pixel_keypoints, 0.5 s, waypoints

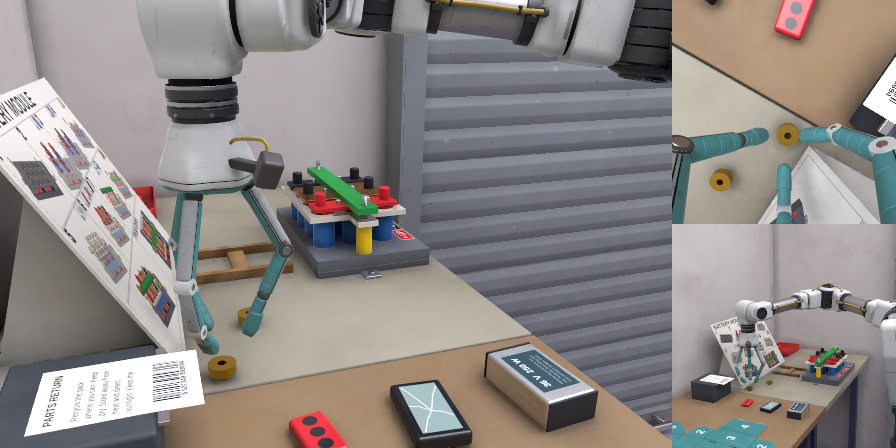R -110 102 552, 1 95 33, -95 11 -28, 36, tips 0 -24 199, 21 12 199, -21 12 199. Base. Camera 320, -1 -95 -31

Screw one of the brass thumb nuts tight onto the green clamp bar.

R379527516418690514357705512t500500500i500500500m499500500 B500500500
